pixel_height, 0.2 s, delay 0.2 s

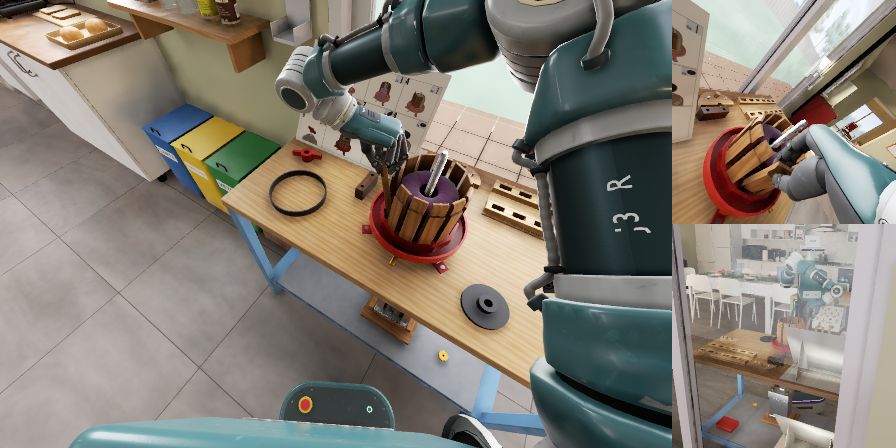R 101 359 399, 26 96 -12, 96 -27 -7, 5, tips 14 34 125, 24 54 126, 6 55 125, -10 43 56, -22 42 51. Base. Camera 573, 0 82 58, 100 0 0

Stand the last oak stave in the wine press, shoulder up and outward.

R385167210500500500495t501510497i499495498m500496498r500500500l500500500 B500500500
